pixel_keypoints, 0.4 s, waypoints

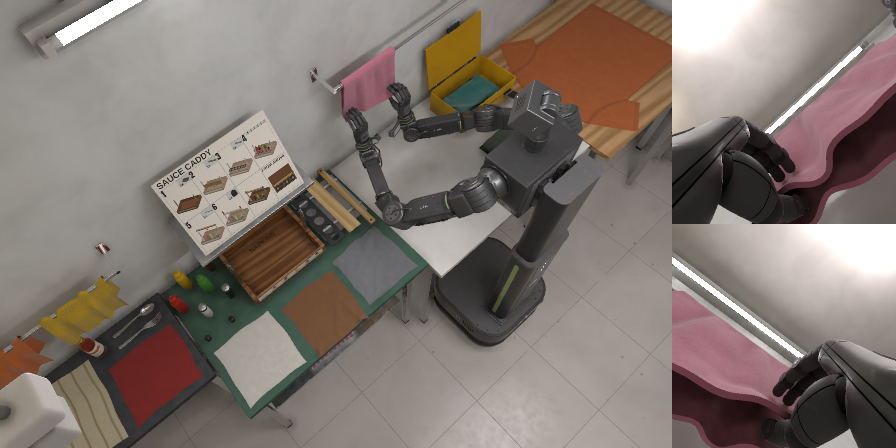R 198 -503 1869, -67 -74 -9, 27 -12 -96, 21, tips 13 23 104, 18 57 105, 3 57 105, -10 57 102, -23 59 92. L 57 -413 1836, -60 -80 -7, -23 9 97, 21, tips 13 -22 105, 18 -56 105, 3 -56 106, -10 -57 102, -23 -58 91. Base. Camera 1821, -10 -48 -87

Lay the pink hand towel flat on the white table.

R572335500550301497552297503t500504500i500493500m500495500r500496500l500495500 L534371500513333497516330503t500494500i500505500m500506500r500504500l500505500 B500500500
